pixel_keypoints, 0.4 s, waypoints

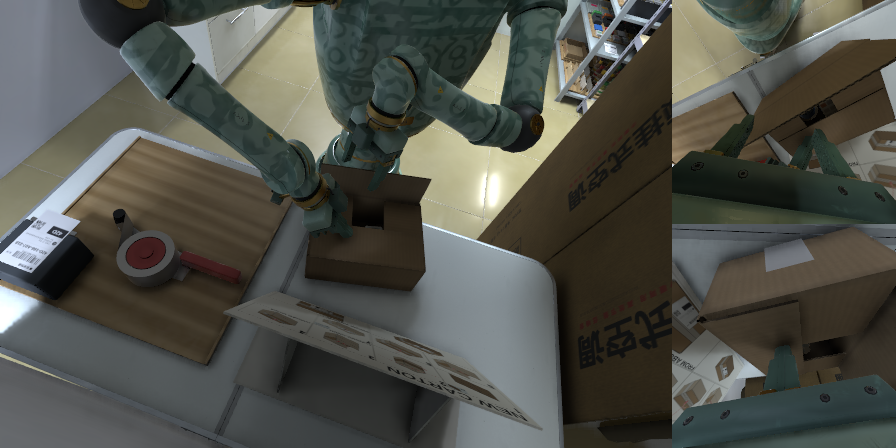R 20 15 727, 48 53 70, 7 -82 57, 0. L 50 -111 725, -26 62 74, 58 71 -39, 80. Base. Camera 723, 12 -56 -82

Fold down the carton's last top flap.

R478461506507517506507505506 L547372501537468491507420490 B500500500
